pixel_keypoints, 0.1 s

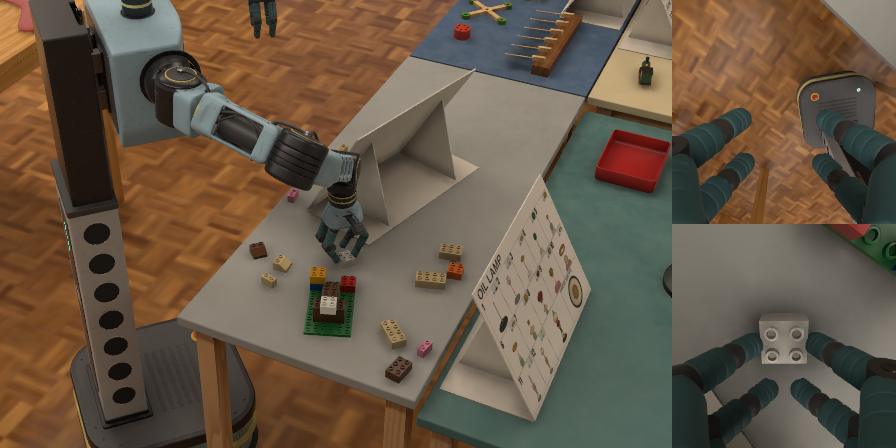R 12 57 2225, -1 79 61, -90 26 -35, 26, tips 19 -21 131, 19 21 131, -19 12 129, -19 -12 129. L -175 -476 2439, -1 79 62, 19 61 -77, 44, tips 18 30 131, 19 -30 131, -19 -30 131, -19 30 131. Base. Camera 1429, 1 -79 -61

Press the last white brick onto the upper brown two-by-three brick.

R505469497511532496498537499t500524489i500465481m500476485r500525485 L425140500428214499425194501i500500500m500500500r500500500 B500500500
